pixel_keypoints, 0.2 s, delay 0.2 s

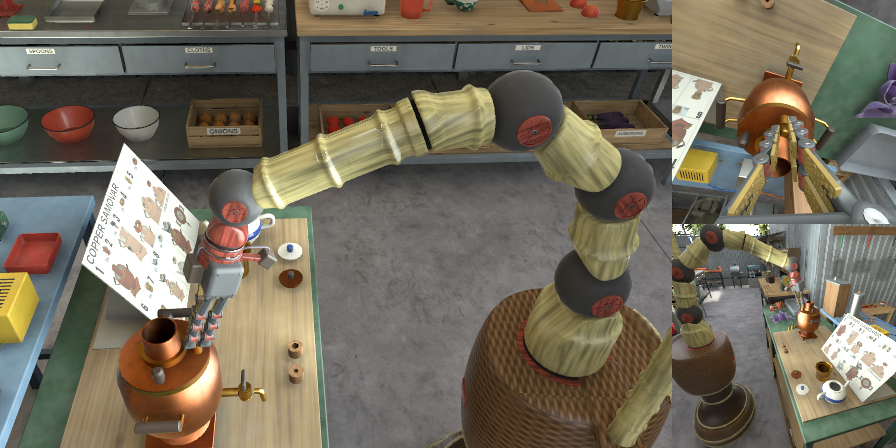R -234 183 982, -33 80 50, 42 60 -68, 12. Camera 1072, 3 -76 -65

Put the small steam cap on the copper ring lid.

R377581500356644508365678492
